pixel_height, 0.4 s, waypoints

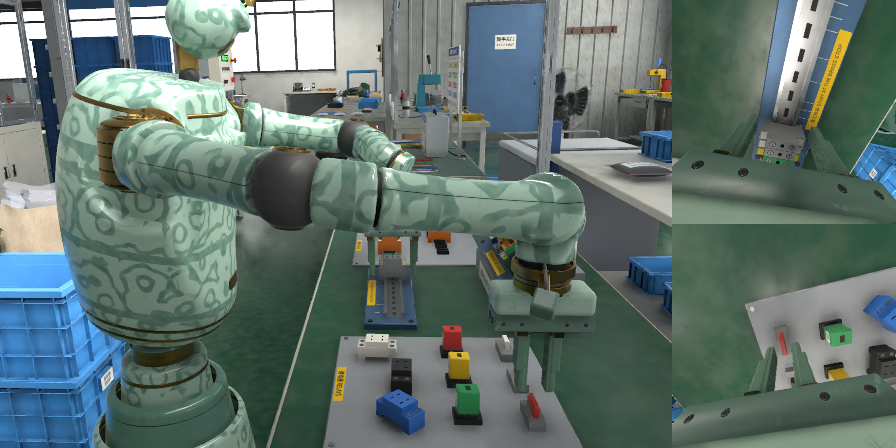R 230 370 632, -1 100 0, -100 -1 8, 21. L 104 393 1115, 0 100 0, -100 0 8, 70. Base. Camera 427, -1 26 97, 100 3 0

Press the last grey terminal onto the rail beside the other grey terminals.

L399237082500500500500 B500500500
